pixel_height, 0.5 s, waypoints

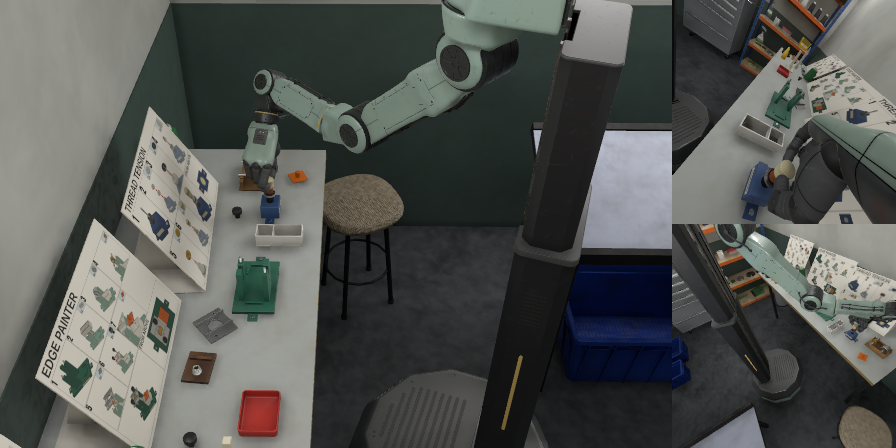R -187 1218 1544, -2 100 1, -24 0 -97, 10, tips 23 35 128, 25 75 131, 8 54 76, -13 52 67. Base. Camera 1313, 0 66 75, 100 1 0

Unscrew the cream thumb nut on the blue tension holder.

R266184095499479499501t500499500i500501500m500500500r500499501 B500500500
